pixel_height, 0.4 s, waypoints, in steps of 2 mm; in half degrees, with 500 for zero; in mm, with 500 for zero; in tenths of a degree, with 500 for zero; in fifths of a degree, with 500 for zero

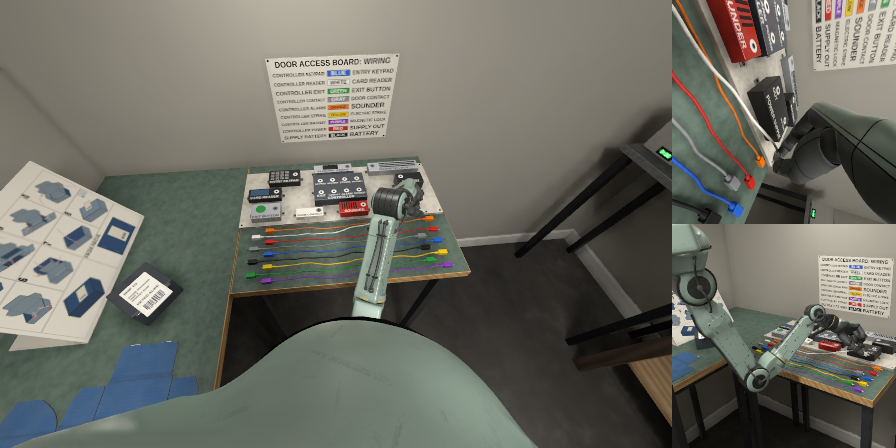R 265 634 536, 71 71 5, -9 2 100, 0, tips 19 43 149, 21 70 151, 8 54 76, -13 51 67. Base. Head 14 53. Camera 1568, 0 80 60, 100 0 0

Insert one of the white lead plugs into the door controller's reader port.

R391191480495501557500t503521493i504479492m500500500r500500500 B500500500 E499500
